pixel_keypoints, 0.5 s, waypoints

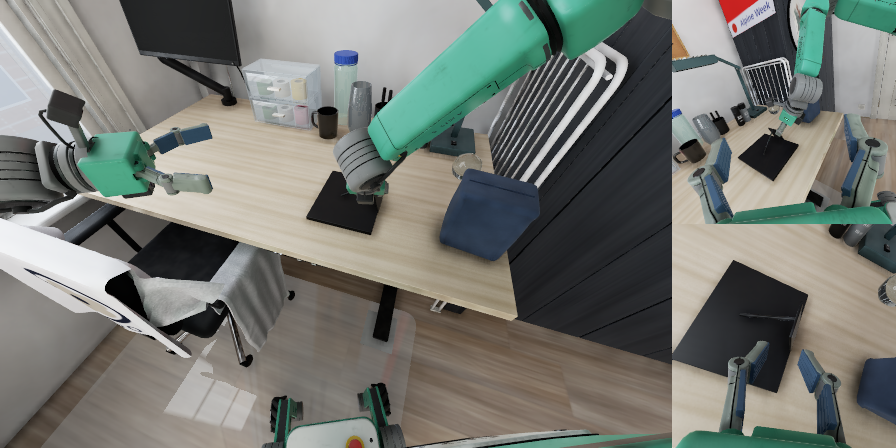R 80 -79 585, 18 8 98, 98 6 -19, 38. L -180 -101 349, 94 -19 27, 32 72 -62, 116. Base. Camera 485, 0 -67 -74

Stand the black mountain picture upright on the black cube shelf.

R540444642 L276410500375438500375361500 B500500500
